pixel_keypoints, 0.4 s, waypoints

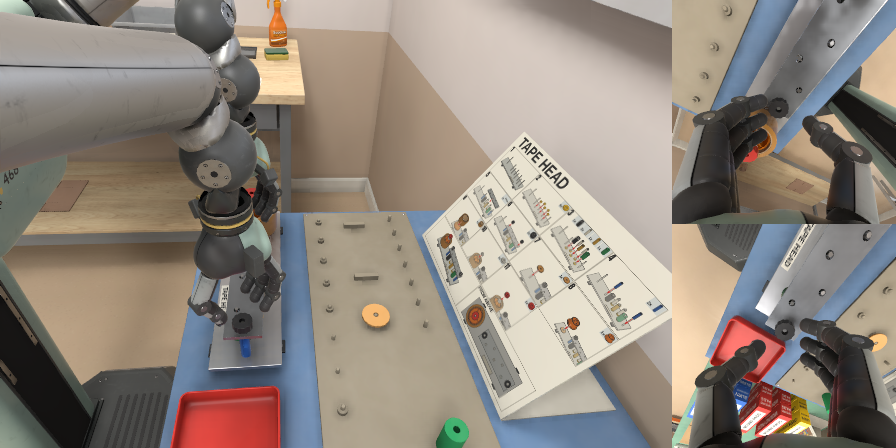R -135 110 560, -6 77 63, 70 -42 58, 39, tips 0 -31 145, 23 26 147, 0 26 147, -23 26 147. L -163 -21 718, -7 78 62, -80 33 -50, 40, tips 0 31 145, 23 -27 146, 0 -27 146, -23 -27 146. Base. Camera 583, 7 -77 -63

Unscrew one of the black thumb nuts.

R394518501384633498421597503t500501500i500501500m500501500r500501500 L403391502395487504423473500t500498500i500499500m500499500r500499500 B500500500
